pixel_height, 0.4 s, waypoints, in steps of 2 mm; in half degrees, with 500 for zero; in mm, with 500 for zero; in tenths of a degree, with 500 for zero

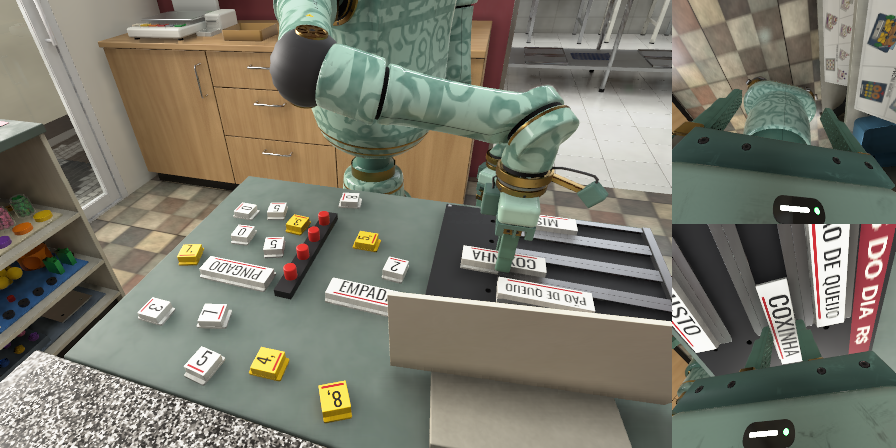R 234 415 475, 0 100 0, -33 0 -94, 33. L 352 579 833, 0 100 0, -71 0 -71, 110. Base. Camera 1312, -3 58 81, 100 6 0

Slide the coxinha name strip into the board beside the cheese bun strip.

R542261448500501500490 L491209367 B500500500
